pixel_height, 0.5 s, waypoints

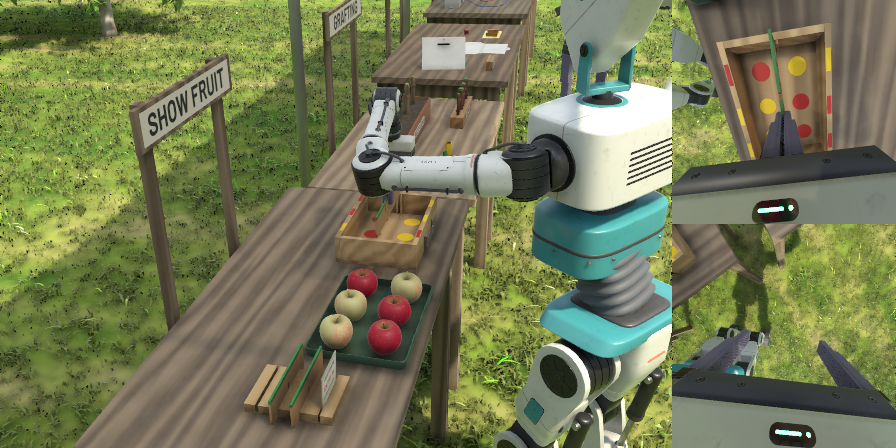R 624 599 1928, 0 100 0, 82 0 57, 128. L 98 808 1744, 0 100 0, -96 0 28, 3. Base. Camera 926, -2 45 89, 100 4 0

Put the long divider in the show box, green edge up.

R582088326 L388215068500500500498
